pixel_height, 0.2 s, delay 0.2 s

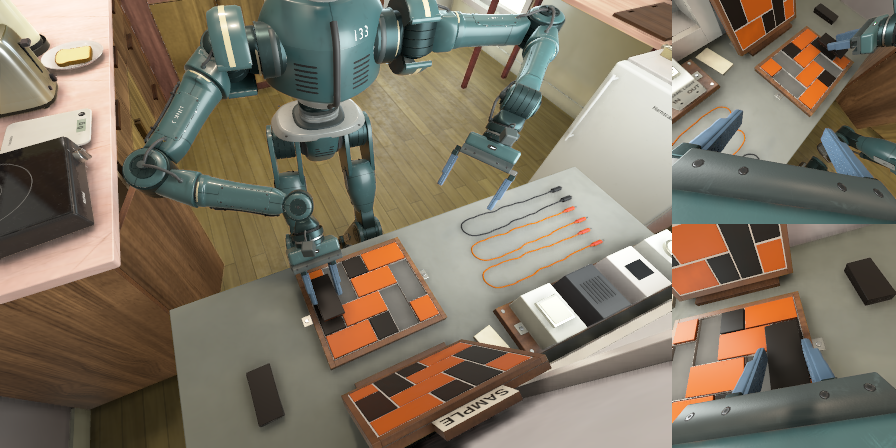R -15 674 282, 27 71 -65, -92 0 -39, 49. L 304 550 476, -39 77 -51, -80 0 60, 110. Base. Camera 739, 1 82 57, 100 -1 0

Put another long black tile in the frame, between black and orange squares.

R338276057501501501492 L465191189500500500501 B500500500
